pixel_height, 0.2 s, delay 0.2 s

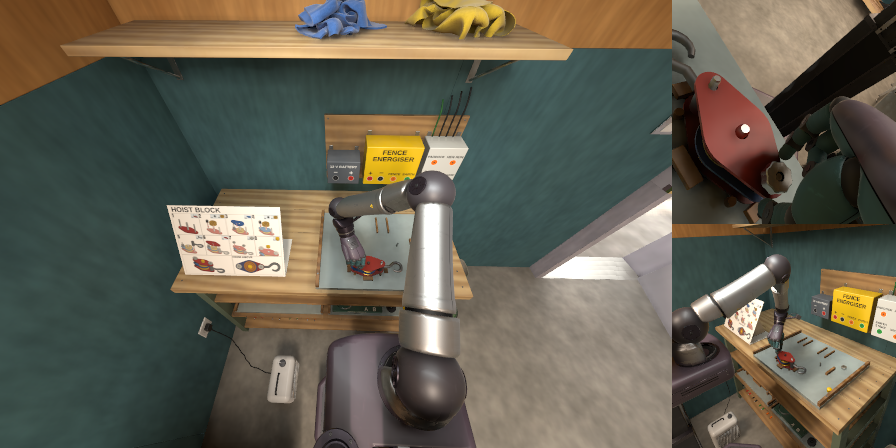R 78 780 442, 0 100 0, 47 0 -89, 24, tips 15 20 124, 15 73 125, 7 44 66, -10 40 59, -21 39 53. Base. Camera 866, 0 78 63, 100 0 0

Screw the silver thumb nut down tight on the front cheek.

R355261086500388500501t500500500i500501500m500499507r500500505l500500504 B500500500
